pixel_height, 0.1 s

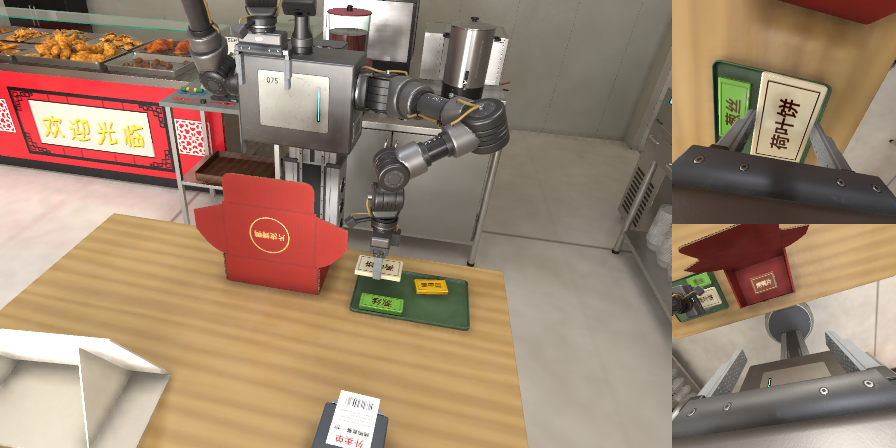R -165 347 1184, 0 100 0, -97 0 25, 110. L 143 766 995, 0 100 -1, 22 1 98, 74. Base. Camera 836, 2 54 84, 100 -4 0

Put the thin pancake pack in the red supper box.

R263081488500500500500 L364247112501499500487 B500500500
